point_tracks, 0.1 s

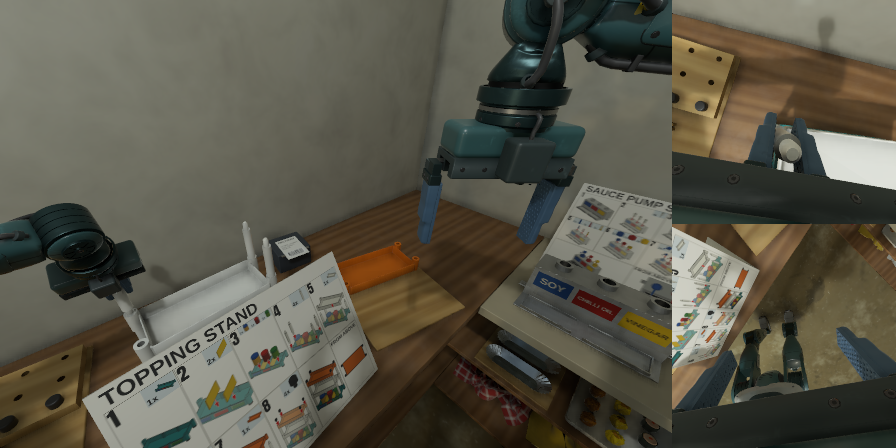R 165 8 311, 0 86 51, 100 0 -1, 110. L -423 128 515, -31 56 77, 77 -32 55, 18. Base. Camera 1431, 0 -86 -51
0: (510.3, 122.4, 0.250)
1: (420.1, 229.9, 0.311)
2: (531.2, 230.3, 0.311)
10: (93.3, 260.9, 0.423)
11: (129.1, 284.4, 0.525)
12: (105.1, 293.5, 0.504)
base: (0.000, 0.000, 0.000)

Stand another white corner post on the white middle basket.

0: (510.5, 122.3, 0.249)
1: (420.2, 229.9, 0.311)
2: (531.4, 230.4, 0.310)
10: (95.4, 264.3, 0.426)
11: (125.0, 289.1, 0.524)
12: (112.6, 293.9, 0.513)
